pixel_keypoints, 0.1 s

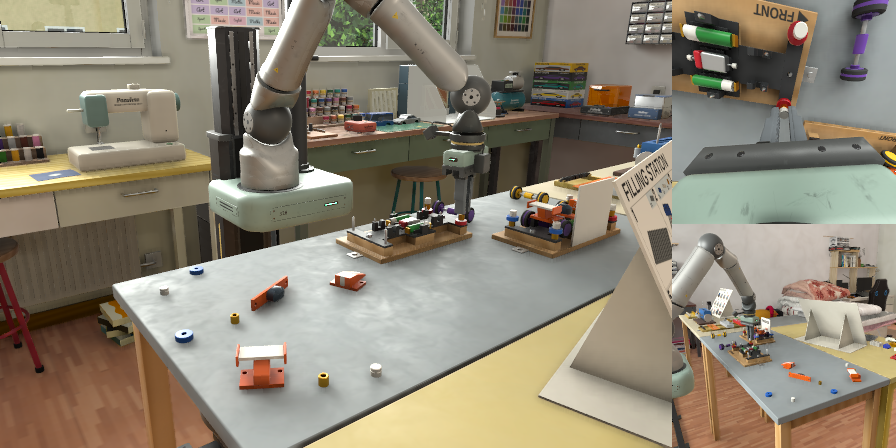R 261 -36 1093, 0 95 31, 63 -24 74, 12. Camera 373, 0 -95 -31

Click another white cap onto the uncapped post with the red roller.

R629387500622475504627472496
